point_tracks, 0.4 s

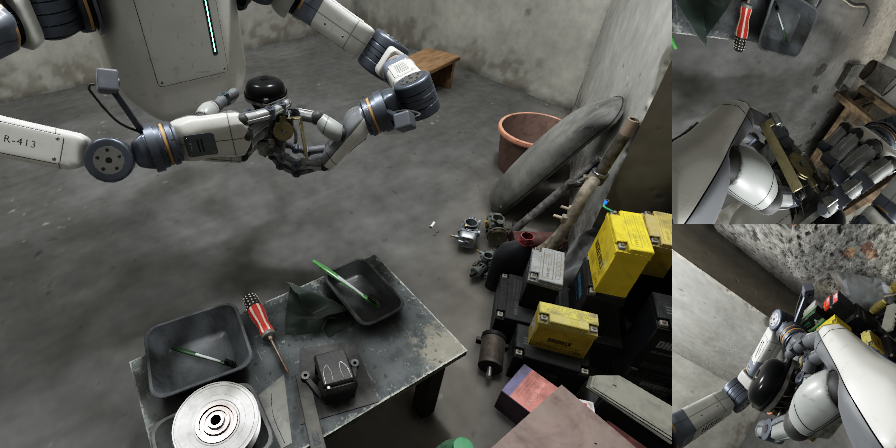R -118 -187 654, 45 -61 65, 89 27 -36, 54, tips 15 0 124, 15 94 125, 6 44 74, -10 40 66, -22 39 60. L -87 -138 688, -98 -20 -8, 21 -86 -47, 49, tips 12 -13 124, 23 -68 125, 6 -85 126, -17 -84 121, -26 -71 109. Camera 916, -2 -77 -64
0: (205.5, 137.4, 0.576)
1: (236.8, 95.0, 0.667)
2: (277.4, 103.4, 0.641)
3: (0.015, 0.000, 0.124)
4: (0.015, 0.094, 0.125)
5: (0.006, 0.044, 0.074)
6: (-0.010, 0.040, 0.066)
7: (-0.022, 0.039, 0.060)
10: (353.7, 151.7, 0.698)
11: (283.5, 114.8, 0.672)
12: (276.9, 156.1, 0.704)
13: (0.012, -0.013, 0.124)
14: (0.023, -0.068, 0.125)
15: (0.006, -0.085, 0.126)
16: (-0.017, -0.084, 0.121)
17: (-0.026, -0.071, 0.109)

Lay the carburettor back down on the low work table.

0: (205.9, 138.8, 0.577)
1: (240.7, 97.0, 0.666)
2: (273.6, 103.8, 0.645)
3: (0.015, 0.010, 0.124)
4: (0.015, 0.084, 0.125)
5: (0.006, 0.043, 0.074)
6: (-0.010, 0.040, 0.067)
7: (-0.022, 0.039, 0.059)
10: (353.5, 151.3, 0.698)
11: (282.6, 118.8, 0.675)
12: (277.4, 151.3, 0.700)
13: (0.015, -0.042, 0.118)
14: (0.021, -0.053, 0.121)
15: (0.006, -0.068, 0.123)
16: (-0.011, -0.077, 0.120)
17: (-0.031, -0.070, 0.109)
